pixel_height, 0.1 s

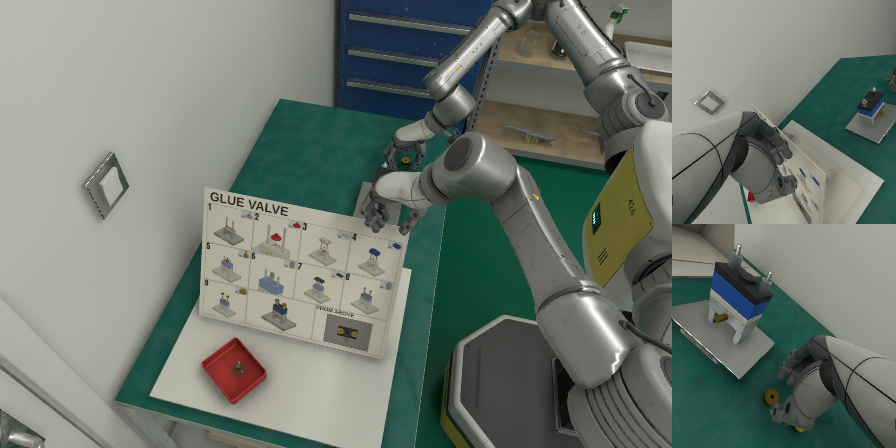R 211 917 990, 1 100 -1, -100 1 9, 35, tips 14 25 134, 25 76 135, 7 76 135, -11 43 71. L 117 646 547, 0 100 0, 86 0 -52, 24, tips 15 -30 134, 25 -71 135, 6 -71 135, -11 -72 131. Base. Camera 963, 2 77 64, 100 -2 0

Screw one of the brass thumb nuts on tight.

R403166040500500500501t500501500i500500500m500501500r500500499 L393222317500500500499t500500500i500500500r500501500 B500500500
